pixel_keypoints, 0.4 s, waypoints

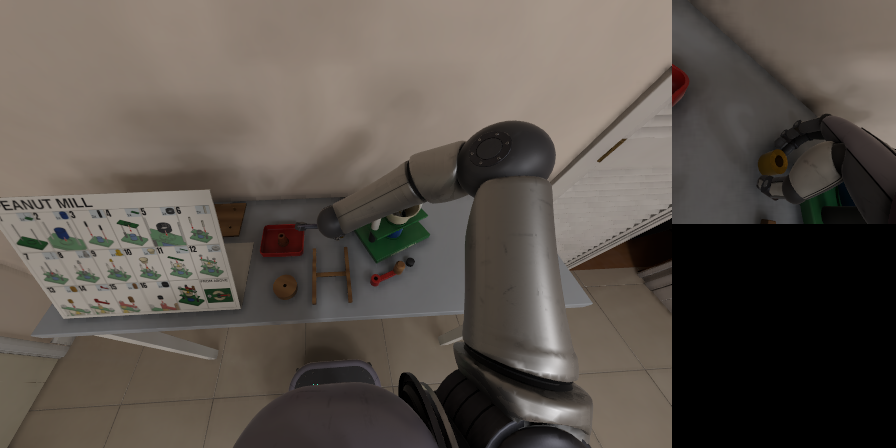R 13 21 667, 1 59 81, 30 -77 56, 36, tips 12 15 104, 20 63 105, 5 64 105, -8 34 56. Base. Head -4 54. Camera 572, 0 -59 -81

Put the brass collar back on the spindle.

R504471502500519506505500498t500505500i500496500m500495500r501500500 B500500500
